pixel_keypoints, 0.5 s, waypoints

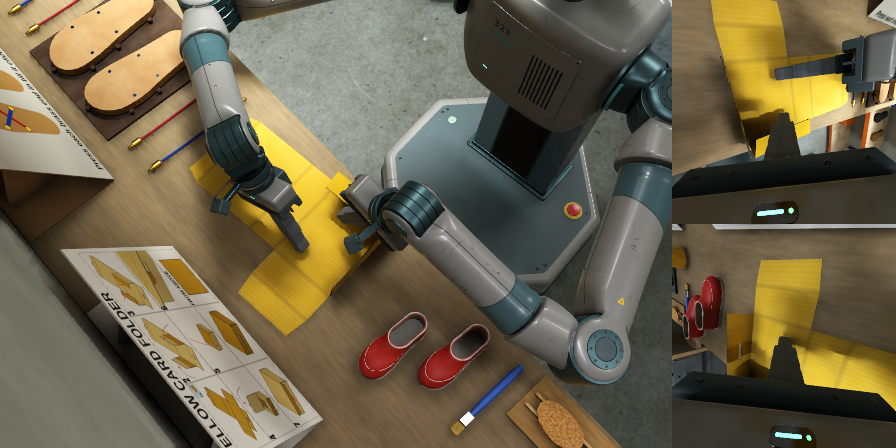R -65 35 1478, 39 64 66, -64 -32 69, 0. L 18 -16 1434, -36 1 93, -65 -72 -24, 0. Base. Camera 1414, 1 -37 -93

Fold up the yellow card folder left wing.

R411543454434591475424584471 L540505550508495544514507545 B500500500
